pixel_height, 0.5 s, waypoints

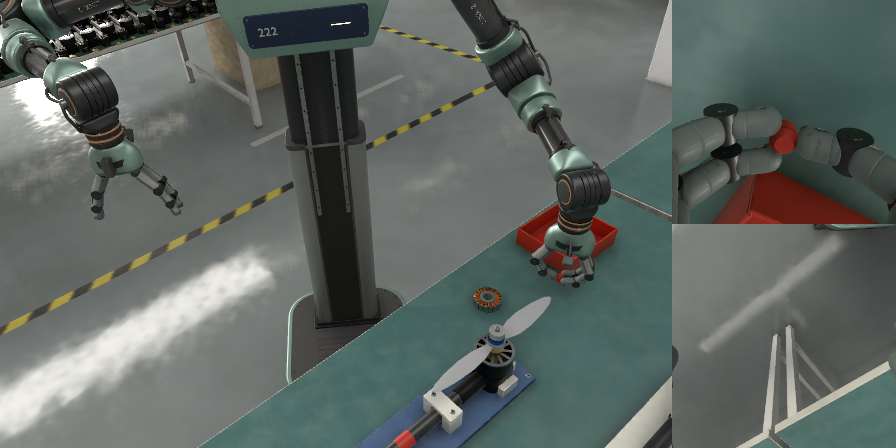R -431 573 783, 0 100 0, 100 0 4, 126, tips 0 -75 146, 12 74 147, -12 74 147. L 389 838 778, -1 100 0, -91 -1 41, 7, tips 0 15 130, 12 -10 131, -12 -8 131. Base. Camera 868, -6 64 77, 100 10 0

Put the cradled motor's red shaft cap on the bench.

R136208294 L557287000500557499493t500497498i500503499m500502499 B500500500
